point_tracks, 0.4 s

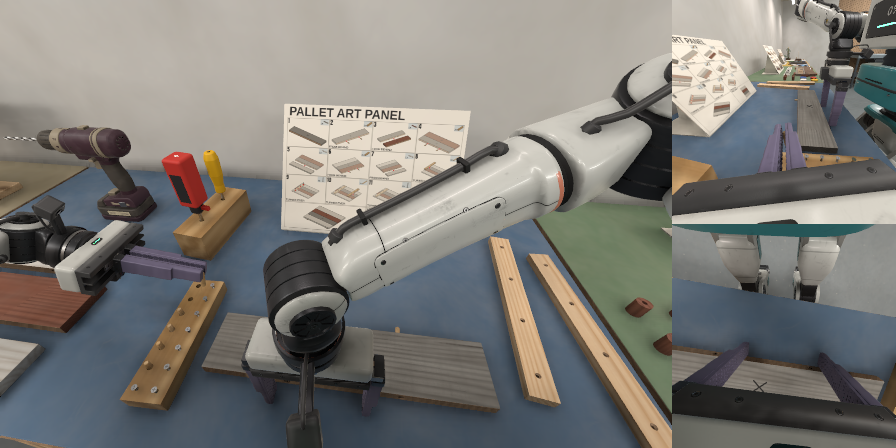R -26 250 385, 0 77 64, -99 -7 8, 128. L -239 81 461, 96 22 16, 2 54 -84, 6. Base. Head 0 40. Camera 453, 0 -77 -64
0: (312.3, 360.2, 0.308)
1: (368.3, 403.4, 0.379)
2: (266.7, 390.3, 0.392)
10: (119.7, 255.8, 0.442)
11: (192.7, 275.2, 0.450)
12: (199.0, 264.7, 0.472)
base: (0.000, 0.000, 0.000)
head: (-0.001, 0.699)

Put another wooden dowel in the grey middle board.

0: (312.4, 360.2, 0.308)
1: (368.3, 403.4, 0.379)
2: (266.8, 390.3, 0.392)
10: (146.8, 242.8, 0.425)
11: (223.5, 265.9, 0.457)
12: (225.4, 259.8, 0.475)
head: (-0.002, 0.699)
